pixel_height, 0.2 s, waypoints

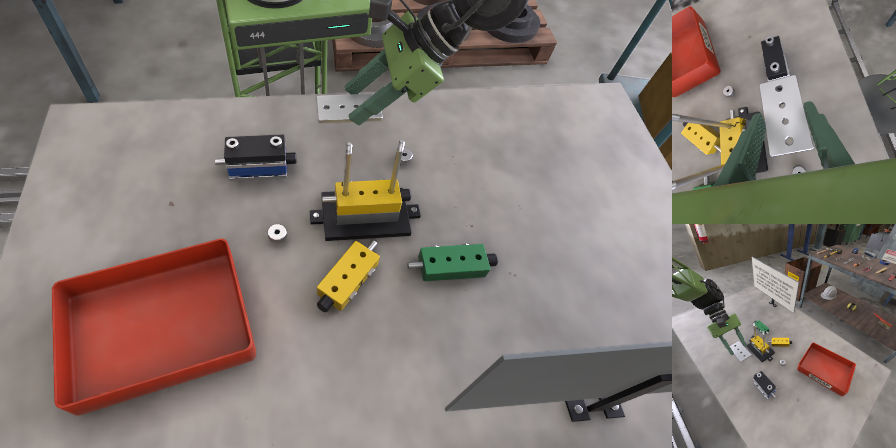R 40 509 533, -67 74 -6, -9 0 100, 51. Base. Camera 638, 3 85 53, 100 -3 0

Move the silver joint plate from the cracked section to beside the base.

R350126079500500500491 B500500500
